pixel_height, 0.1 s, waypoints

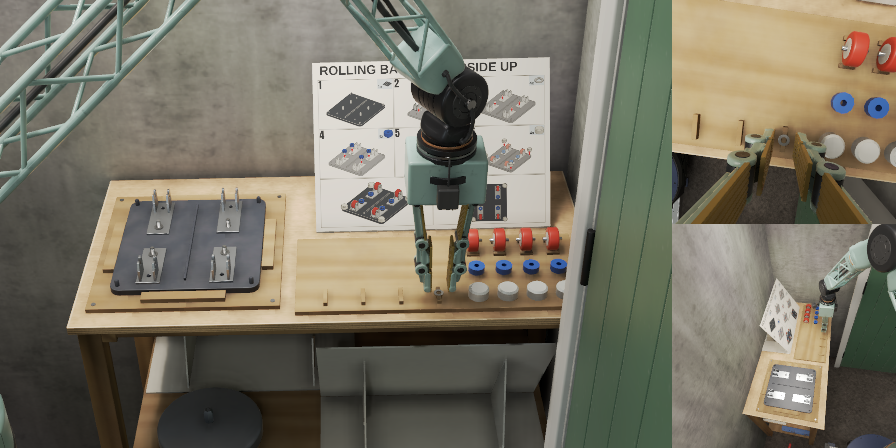R 144 1090 1383, -1 100 0, 100 1 1, 26. Base. Camera 1145, -1 58 81, 100 2 0

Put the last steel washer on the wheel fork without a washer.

R438274055500500499500 B500500500
